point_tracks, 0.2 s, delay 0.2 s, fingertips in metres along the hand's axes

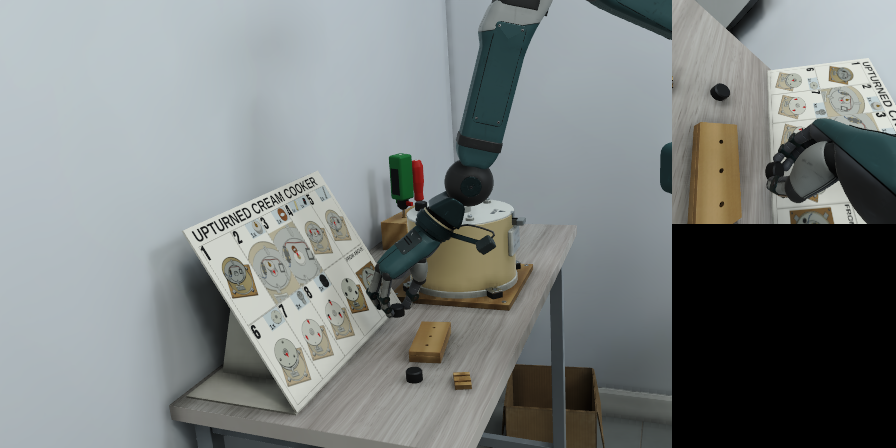R 103 134 1175, -2 83 55, -94 18 -30, 18, tips 15 31 124, 24 64 126, 6 64 125. Base. Camera 499, -10 -96 -25
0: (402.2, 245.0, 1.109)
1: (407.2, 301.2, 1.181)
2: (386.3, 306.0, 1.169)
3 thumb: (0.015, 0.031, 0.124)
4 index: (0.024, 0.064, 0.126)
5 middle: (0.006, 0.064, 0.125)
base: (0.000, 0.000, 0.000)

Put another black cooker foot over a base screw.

0: (426.4, 199.5, 1.149)
1: (429.2, 257.0, 1.219)
2: (416.4, 259.2, 1.215)
3 thumb: (0.016, 0.042, 0.121)
4 index: (0.023, 0.059, 0.124)
5 middle: (0.006, 0.059, 0.123)
